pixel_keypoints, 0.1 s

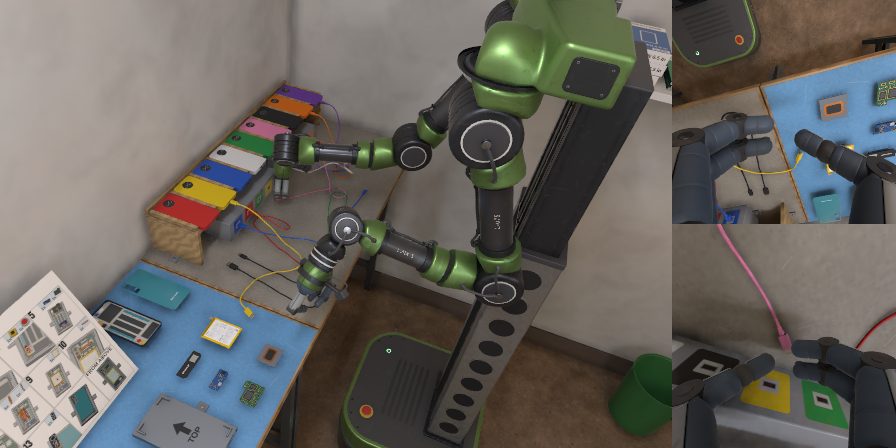R -177 -100 1599, -16 70 70, 6 71 -70, 15, tips 0 -17 129, 12 15 130, -12 15 131. L -64 192 1171, -16 71 69, -66 44 -61, 18, tips 0 18 129, 12 -17 131, -12 -17 131. Base. Camera 1063, 9 -73 -68

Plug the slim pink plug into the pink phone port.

R447413507444453505443461509t500500500i500500500m500500500 L479573500467628502476616498t500500500i500501500m500500500 B500500500
